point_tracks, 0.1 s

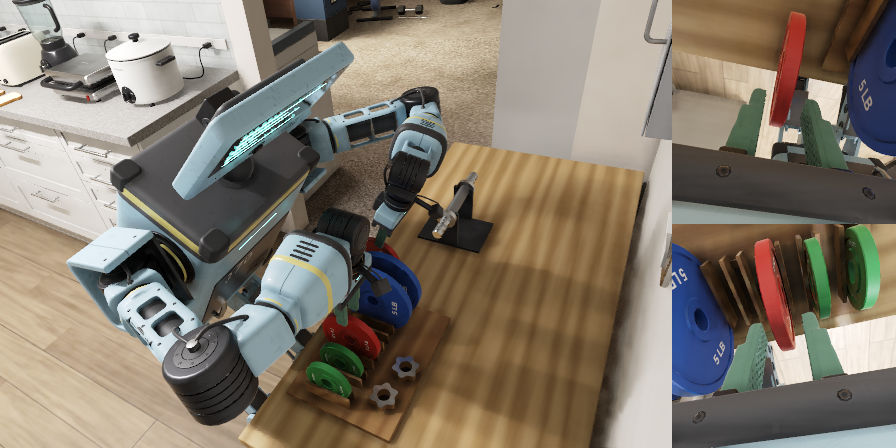R 23 170 944, 5 76 65, -52 58 -63, 32. L 111 30 1134, -17 65 74, -53 58 -62, 32. Base. Camera 884, -13 -78 -62
0: (344.5, 267.5, 0.866)
1: (353.5, 301.6, 0.961)
2: (339.9, 320.3, 0.928)
10: (396.6, 200.8, 1.045)
11: (377.6, 242.8, 1.118)
12: (388.0, 229.4, 1.151)
base: (0.000, 0.000, 0.000)

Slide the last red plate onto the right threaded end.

10: (395.9, 202.8, 1.050)
11: (377.1, 244.4, 1.123)
12: (387.5, 231.1, 1.155)
